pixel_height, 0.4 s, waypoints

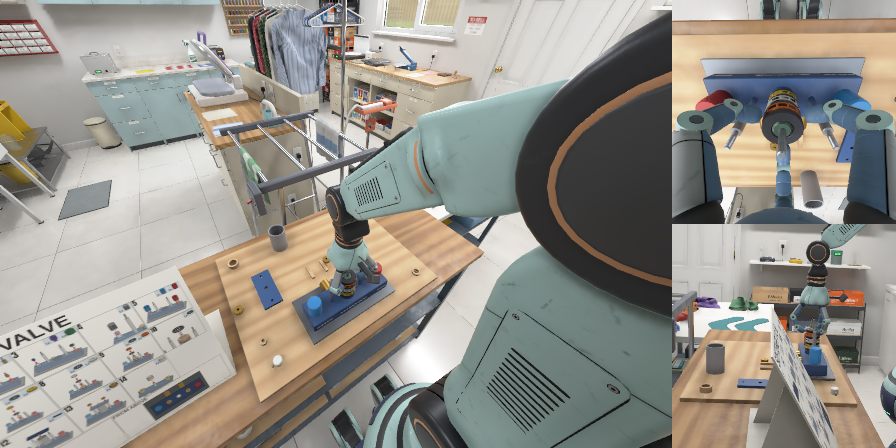R 28 505 321, 0 100 0, -100 0 -4, 53, tips 0 -35 135, 30 16 135, -30 17 136. Base. Camera 634, 0 69 72, 100 0 0

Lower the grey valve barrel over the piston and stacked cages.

R346276134500500500502t500500502i502501502m499501501 B500500500
